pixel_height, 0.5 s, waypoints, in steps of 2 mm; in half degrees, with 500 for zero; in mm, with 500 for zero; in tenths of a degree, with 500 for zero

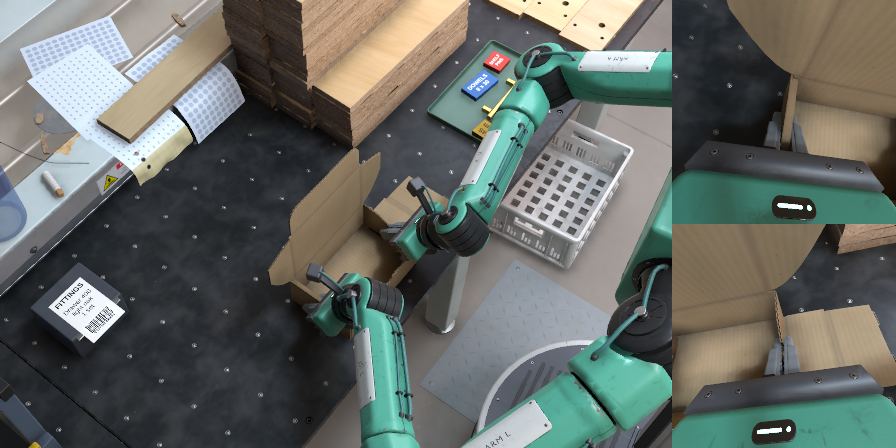R 75 1416 897, -56 70 43, 62 1 79, 3. L -67 1419 743, -51 77 39, 61 0 79, 10. Base. Camera 2308, -2 84 54, 100 2 0

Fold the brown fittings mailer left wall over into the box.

R388233441501499503498 L312310433500497501515 B500501500
